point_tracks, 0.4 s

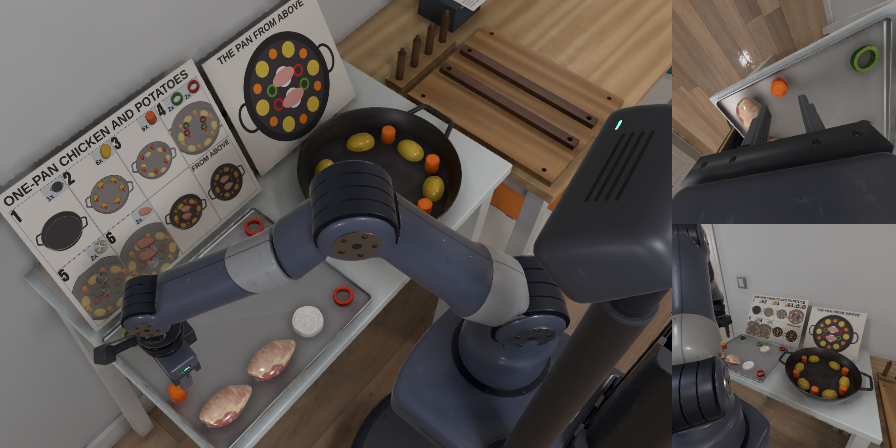R -257 236 1201, -1 56 83, -65 -63 42, 42. Base. Camera 2072, 1 -56 -83
0: (161.6, 337.5, 1.102)
1: (186.3, 383.7, 1.188)
2: (164.7, 356.3, 1.214)
base: (0.000, 0.000, 0.000)

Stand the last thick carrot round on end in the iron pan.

0: (157.6, 349.2, 1.106)
1: (182.0, 394.1, 1.193)
2: (160.2, 366.7, 1.218)
